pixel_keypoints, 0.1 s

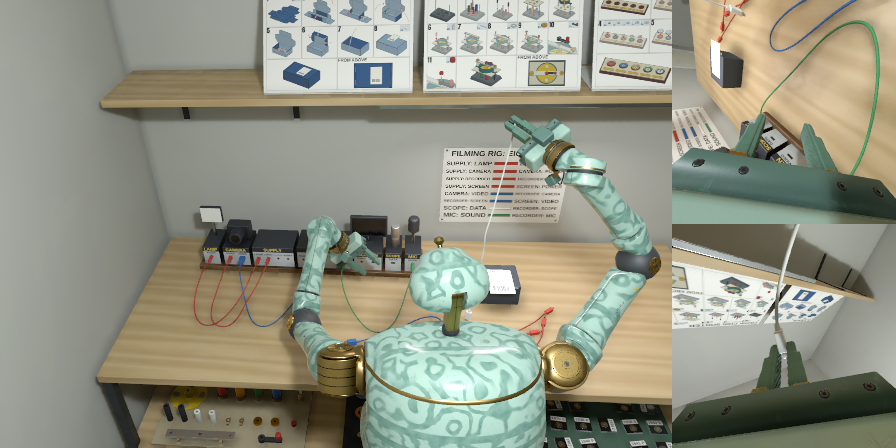R 408 -231 1321, -54 -60 59, -76 65 -3, 10. L 104 131 1785, 70 55 45, -71 57 41, 50. Base. Camera 1262, -4 -82 -57

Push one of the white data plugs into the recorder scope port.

R714390500677345500672354500 B500500500
